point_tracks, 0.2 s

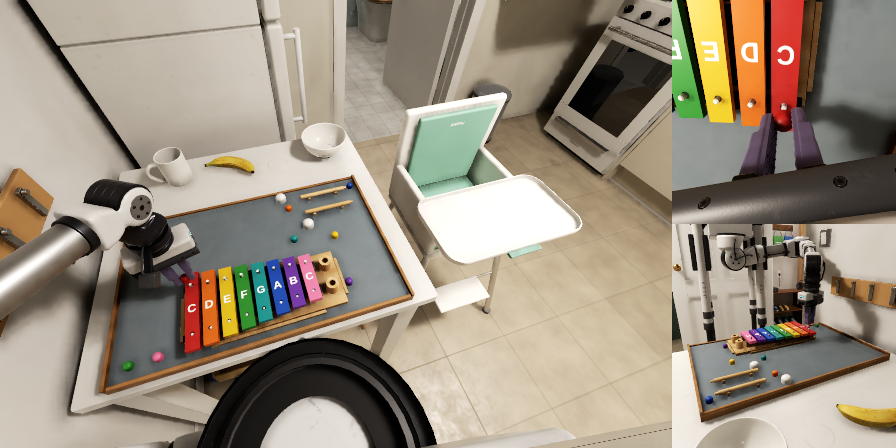R -317 109 604, 0 62 78, -84 42 -33, 16. Base. Camera 646, 0 -62 -79
0: (154.2, 242.5, 0.510)
1: (191.3, 271.2, 0.610)
2: (173.5, 279.6, 0.598)
base: (0.000, 0.000, 0.000)

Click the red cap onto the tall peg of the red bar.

0: (157.2, 246.0, 0.518)
1: (189.4, 275.6, 0.616)
2: (179.8, 280.2, 0.609)
